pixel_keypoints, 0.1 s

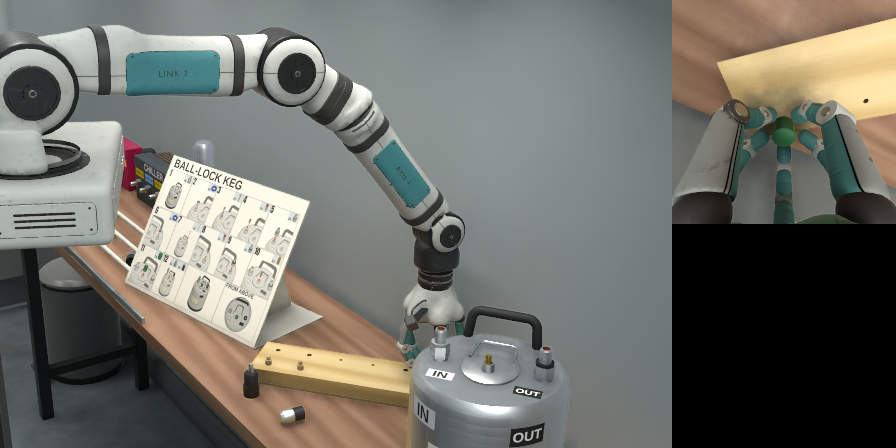R 168 241 1618, -2 93 36, -14 -36 92, 37, tips 0 -26 147, 25 -8 146, 15 22 146, -16 21 146, -25 -8 147. Base. Camera 859, 2 -93 -36

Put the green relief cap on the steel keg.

R597610500597712502589690498t500504500i497501500m498497500r502498500l503501500
